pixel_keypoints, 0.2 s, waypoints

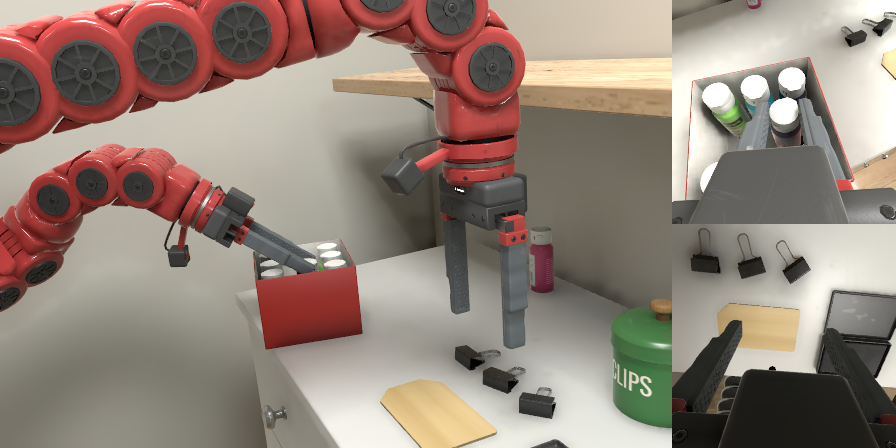R 143 88 617, 10 96 27, 36 21 -91, 80. L -42 52 870, 87 48 14, 0 27 -96, 28. Camera 376, -11 -96 -27

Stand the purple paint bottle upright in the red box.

R642454499621611499680664499 L389495502467570496469549507
